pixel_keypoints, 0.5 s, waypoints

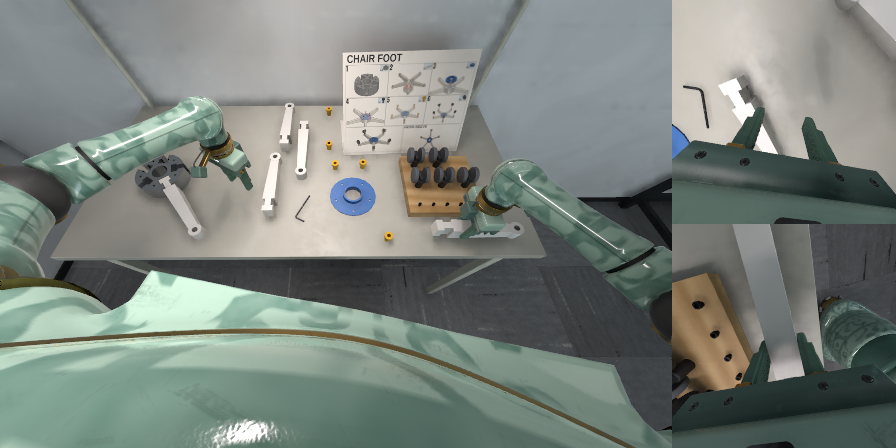R 355 11 625, 0 47 88, 0 88 -47, 36. L -278 -124 649, 0 46 89, -86 -45 23, 54. Base. Camera 618, 0 -46 -89

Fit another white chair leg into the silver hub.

R651470498625500486626509512 L410384490413432479438432505
